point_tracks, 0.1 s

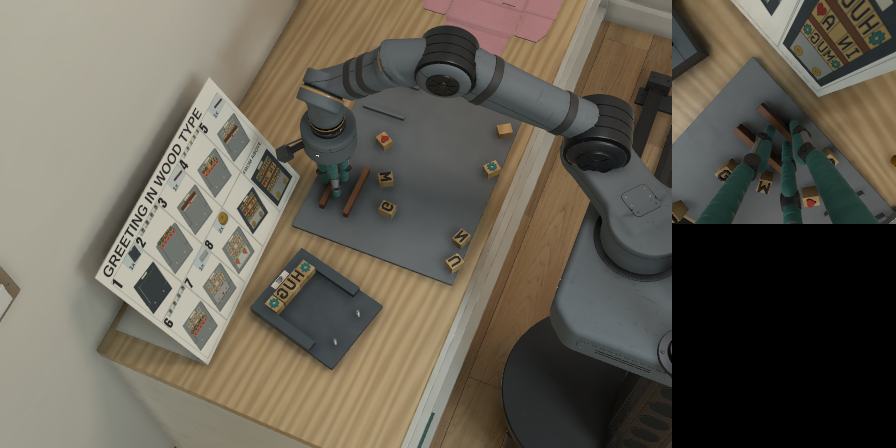R -2 -83 1875, 7 47 88, -91 -34 25, 28. Base. Camera 1644, -6 -47 -88
0: (329.8, 146.8, 1.770)
1: (345.3, 184.1, 1.869)
2: (323.1, 176.1, 1.881)
base: (0.000, 0.000, 0.000)

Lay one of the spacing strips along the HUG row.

0: (329.8, 146.8, 1.770)
1: (341.6, 182.7, 1.871)
2: (326.8, 177.4, 1.879)
